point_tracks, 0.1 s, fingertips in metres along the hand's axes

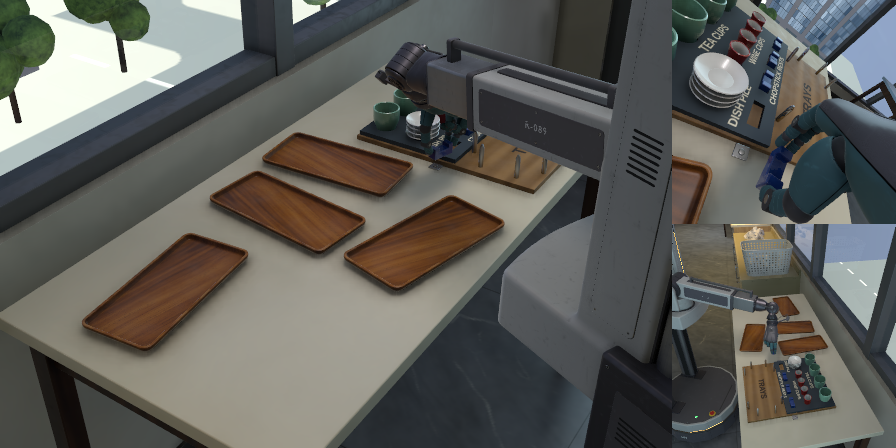R 210 -161 1775, 1 84 55, 77 -36 53, 45, tips 15 16 122, 24 76 123, 7 76 122, -8 29 64, -17 31 56. Base. Camera 1755, -2 -83 -56
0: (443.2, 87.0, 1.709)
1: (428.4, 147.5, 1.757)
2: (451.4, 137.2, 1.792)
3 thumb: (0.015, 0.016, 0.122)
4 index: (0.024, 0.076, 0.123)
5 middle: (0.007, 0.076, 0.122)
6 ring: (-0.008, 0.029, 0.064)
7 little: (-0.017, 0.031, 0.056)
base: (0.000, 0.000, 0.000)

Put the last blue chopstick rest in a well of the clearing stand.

0: (449.6, 77.6, 1.751)
1: (439.0, 136.1, 1.802)
2: (453.4, 127.0, 1.834)
3 thumb: (0.016, 0.029, 0.119)
4 index: (0.023, 0.067, 0.122)
5 middle: (0.007, 0.070, 0.121)
6 ring: (-0.008, 0.029, 0.062)
7 little: (-0.017, 0.031, 0.057)
